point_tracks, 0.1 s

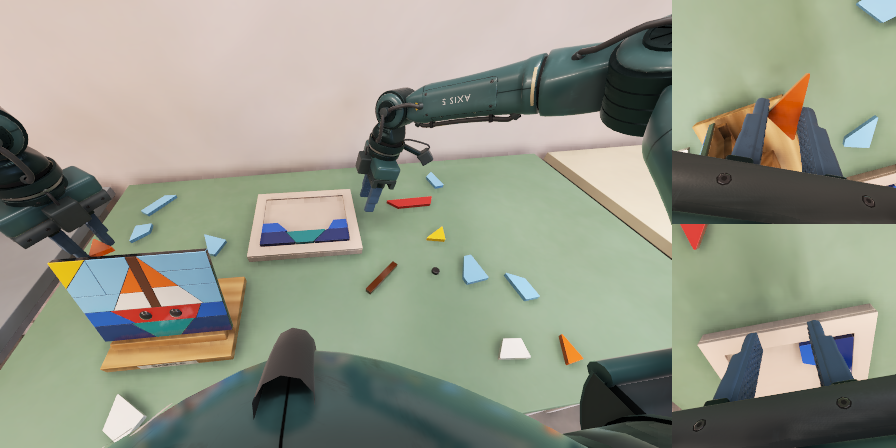R 73 -57 594, -17 70 70, 12 72 -69, 42. L -398 36 420, -11 66 74, 44 -64 63, 27. Base. Head -8 46. Camera 460, 0 -70 -72
0: (381.8, 152.3, 0.510)
1: (363.8, 189.9, 0.615)
2: (369.2, 207.2, 0.573)
10: (36.8, 190.0, 0.331)
11: (106.8, 235.6, 0.435)
12: (76.9, 255.5, 0.405)
base: (0.000, 0.000, 0.000)
head: (-0.141, 0.800)

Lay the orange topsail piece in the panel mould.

0: (392.6, 148.0, 0.524)
1: (379.6, 185.5, 0.632)
2: (386.3, 202.0, 0.589)
10: (96.4, 173.4, 0.362)
11: (147.5, 221.3, 0.463)
12: (126.9, 234.7, 0.440)
